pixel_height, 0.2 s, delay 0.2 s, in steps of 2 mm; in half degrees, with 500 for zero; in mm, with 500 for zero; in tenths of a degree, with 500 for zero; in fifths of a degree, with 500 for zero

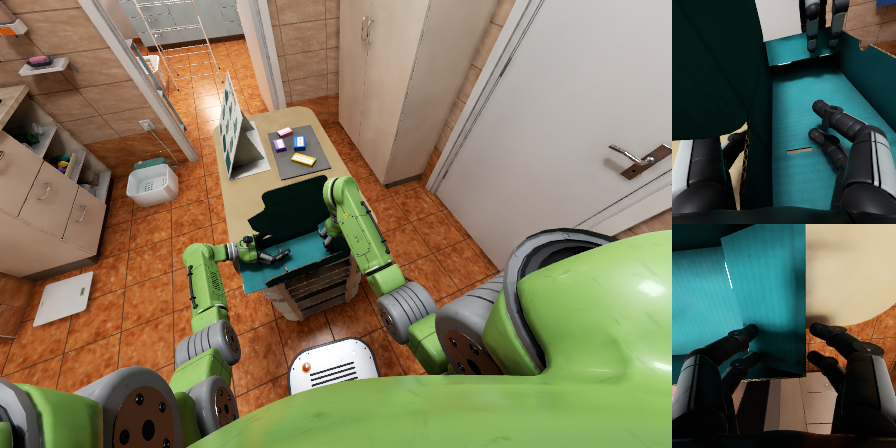R 14 681 373, 0 100 0, 94 0 33, 54, tips 18 -34 147, 18 36 146, -18 36 147, -18 -36 147. L -190 708 380, 87 33 36, 31 20 -93, 60, tips 18 38 147, 18 -37 146, -18 -38 147, -18 38 146. Base. Head -14 57. Camera 1605, 0 84 55, 100 0 0

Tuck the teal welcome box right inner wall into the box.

R339241456501500499491t500505500i500495500m500495500r500505500 L283244444502500502486t500499500i500505500m500500500r500502501 B500500500
